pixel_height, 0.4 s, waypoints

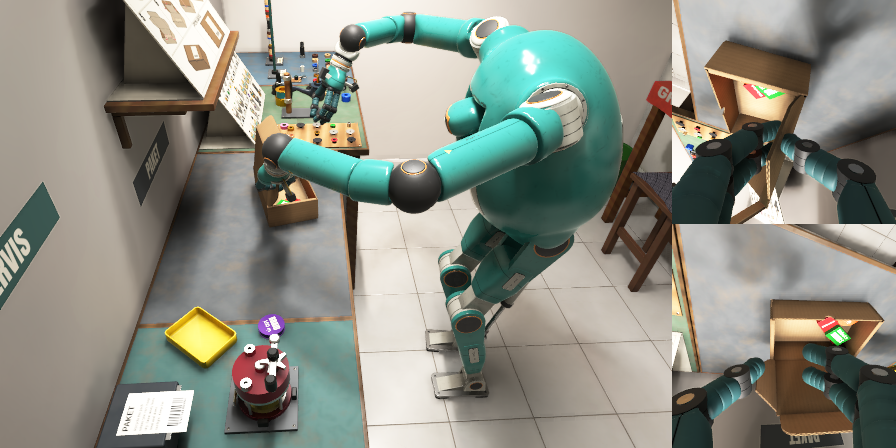R -54 630 1270, -43 86 -26, 41 -7 -91, 33, tips 0 -26 145, 12 24 146, -12 24 146. L -153 677 979, -17 78 60, -89 14 -43, 0, tips 0 5 143, 12 -8 147, -12 -10 148. Base. Camera 838, 0 63 77, 100 0 0

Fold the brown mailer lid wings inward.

R307109226508462515499t500500500i500500500m500500500 L275186161499523500501t500484492i500520489m500515493 B500500500
